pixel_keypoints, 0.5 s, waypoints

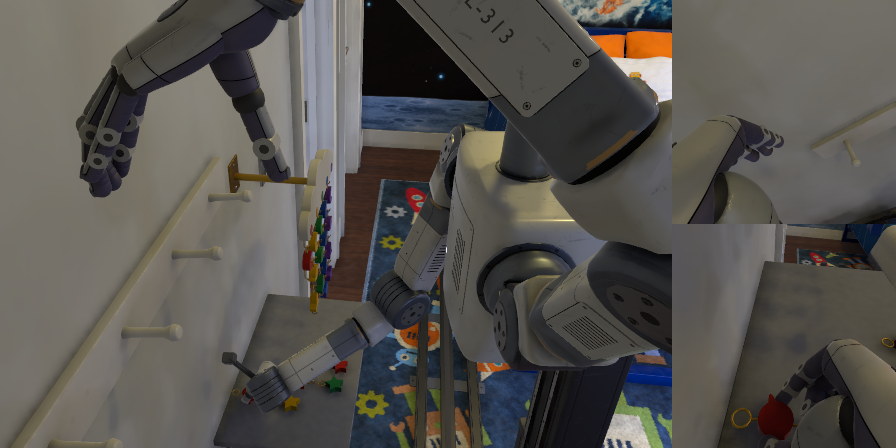R -197 389 1413, -48 62 63, 39 -49 78, 17, tips 15 22 124, 16 65 125, 7 44 71, -10 40 63, -21 39 57. L -102 -42 440, 0 84 54, 100 0 -1, 96, tips 15 12 123, 21 -106 124, 4 -106 125, -13 -107 122, -28 -104 102. Base. Camera 1120, 0 -85 -53

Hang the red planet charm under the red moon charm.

R483671474442699471447690464t501513497i501489497m500500494r500501495l500501496 L338154500 B500500500
